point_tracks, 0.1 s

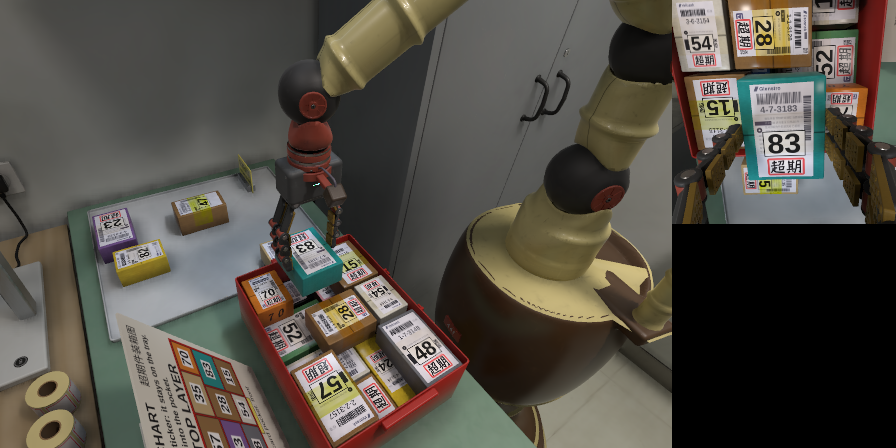R -49 41 691, -5 76 65, -85 31 -43, 81. Base. Camera 672, 5 -76 -65
0: (307.7, 190.5, 0.614)
1: (331.6, 236.7, 0.713)
2: (281.1, 255.9, 0.669)
base: (0.000, 0.000, 0.000)

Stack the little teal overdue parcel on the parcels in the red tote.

0: (308.6, 197.6, 0.626)
1: (330.6, 242.6, 0.724)
2: (284.0, 260.7, 0.683)
